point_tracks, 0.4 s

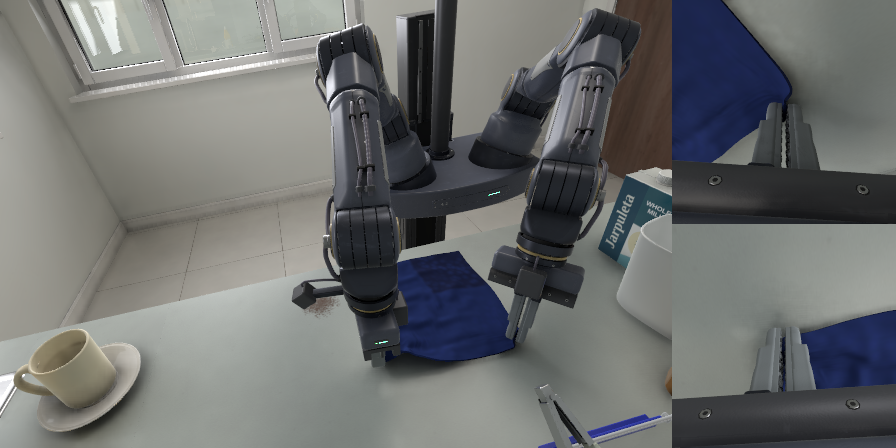R 62 199 530, 13 82 56, -12 -55 83, 2. L 277 164 537, -11 95 30, 79 26 -55, 3. Camera 497, -12 -82 -56
0: (370.5, 299.4, 0.463)
1: (377.5, 361.1, 0.521)
2: (374.4, 348.4, 0.539)
10: (538.2, 258.2, 0.502)
11: (524.4, 333.7, 0.531)
12: (508.0, 327.1, 0.544)

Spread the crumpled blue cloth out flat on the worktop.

0: (370.6, 300.6, 0.461)
1: (378.4, 365.4, 0.515)
2: (373.8, 346.9, 0.542)
10: (539.1, 259.0, 0.501)
11: (529.8, 336.6, 0.526)
12: (504.1, 326.3, 0.546)
